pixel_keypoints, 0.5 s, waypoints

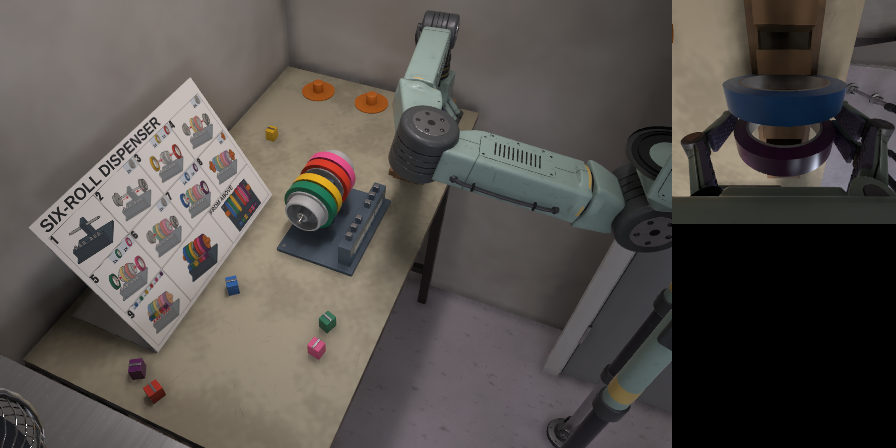R 210 -224 1288, 1 67 74, 91 30 -28, 109. Base. Camera 864, -1 -67 -74

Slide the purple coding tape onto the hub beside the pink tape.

R595290500565346498612365502
